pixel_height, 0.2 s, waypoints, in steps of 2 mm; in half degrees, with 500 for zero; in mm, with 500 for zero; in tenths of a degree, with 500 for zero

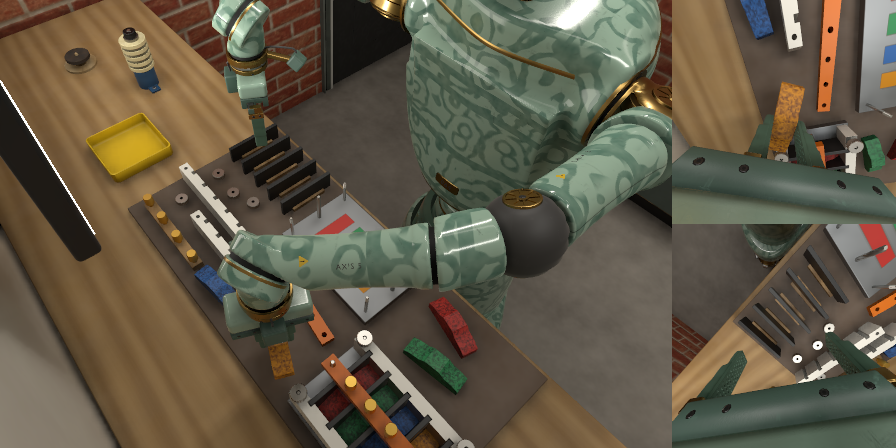R -145 643 695, 1 100 0, 17 0 -99, 110. L -85 683 271, 0 100 0, 97 0 26, 29. Base. Camera 1597, 1 82 57, 100 -1 0

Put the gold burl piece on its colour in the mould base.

R258117477 L283318473500510500495 B500500500
